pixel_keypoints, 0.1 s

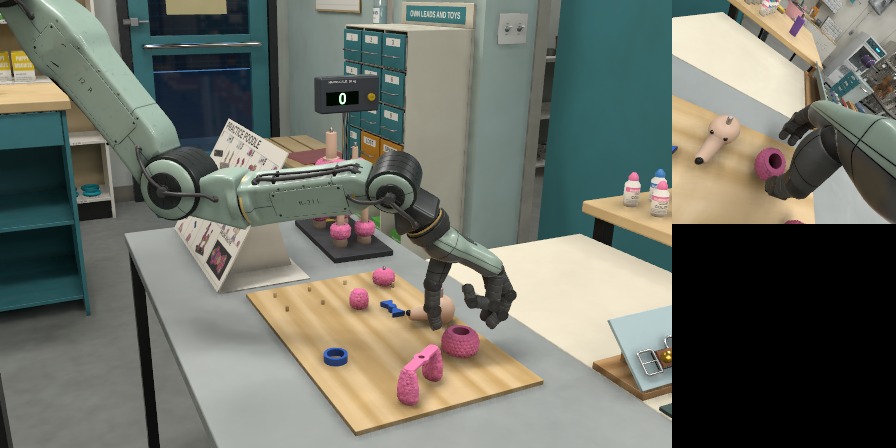R 199 145 1077, 0 95 31, 98 -6 19, 68, tips 19 13 149, 31 99 150, 8 100 150, -13 49 80. Camera 1327, 0 -95 -32

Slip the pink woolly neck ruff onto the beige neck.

R629545505597654505650647505t500500500i500500500r499500499
